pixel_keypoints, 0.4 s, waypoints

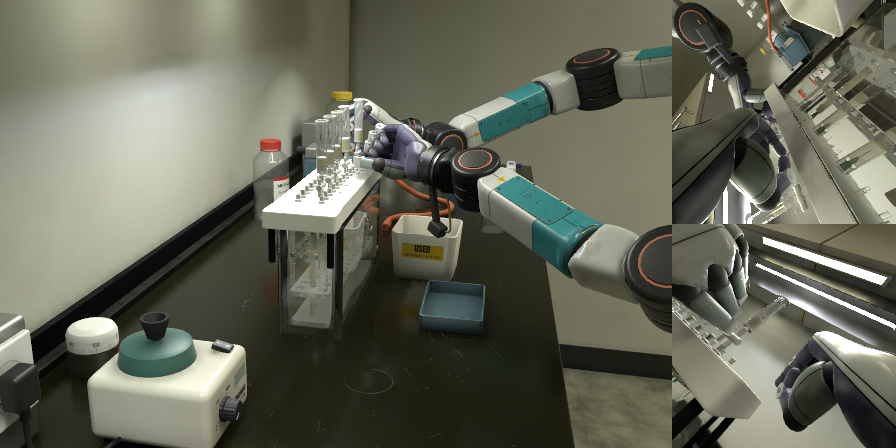R -5 -148 1239, -90 42 -7, -34 -80 -50, 0, tips 22 45 80, 18 50 119, 6 37 87, -9 31 78, -20 32 71. L 22 -110 1128, -99 -12 7, -11 35 -93, 0, tips 18 -40 103, 19 -54 103, 7 -33 78, -8 -30 70, -17 -31 62. Camera 441, 1 -96 -29

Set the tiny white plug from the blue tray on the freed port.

R557332500498381500494366500t500500500i500500500m500500501r501500500l501500500 L586410500512400500513395500t500498499i500502499m500500500r500500499l500499500
